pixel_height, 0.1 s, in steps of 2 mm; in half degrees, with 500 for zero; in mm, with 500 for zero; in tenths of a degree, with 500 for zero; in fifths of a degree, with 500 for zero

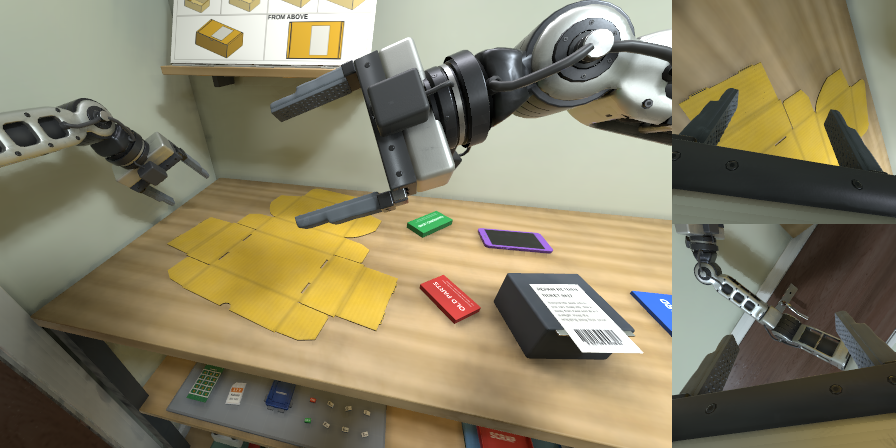R -34 91 237, -93 37 6, 24 71 -66, 99. L -341 270 552, 27 79 55, 78 -51 36, 89. Base. Head 0 34. Camera 1196, 0 56 83, 100 0 0

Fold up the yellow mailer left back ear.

R312182539505495485481 L188193451499502511460 B500500500
